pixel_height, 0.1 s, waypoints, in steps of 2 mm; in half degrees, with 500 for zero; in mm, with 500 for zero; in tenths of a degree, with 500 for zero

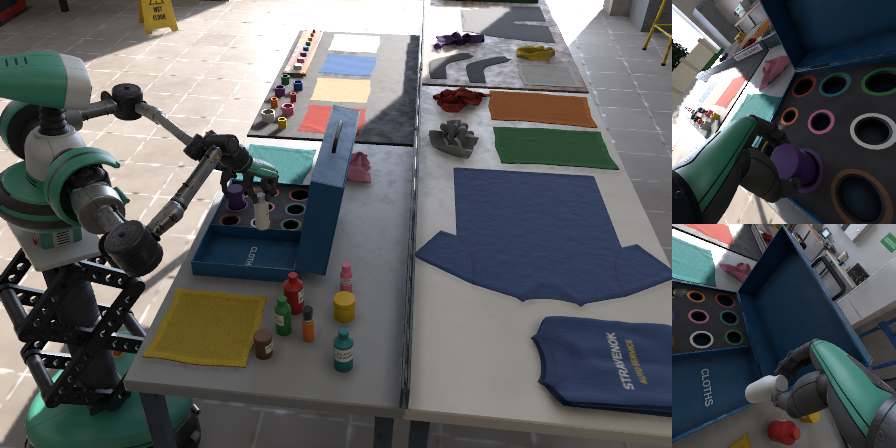R -197 931 1425, -1 100 0, 80 1 60, 16, tips 15 29 125, 24 62 126, 7 59 125, -10 43 56, -22 42 51. L -320 1108 1733, 2 100 2, -73 3 -68, 45, tips 15 -15 125, 23 -74 126, 6 -74 125, -10 -43 55, -22 -42 51. Base. Camera 2002, 0 58 81, 100 0 0

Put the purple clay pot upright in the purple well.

R260196536501499499485t503518495i497485495m500497499r500500500l501500500 L235193440500500500486t502479496i499512498m500509498r500500500l501501501 B500500500
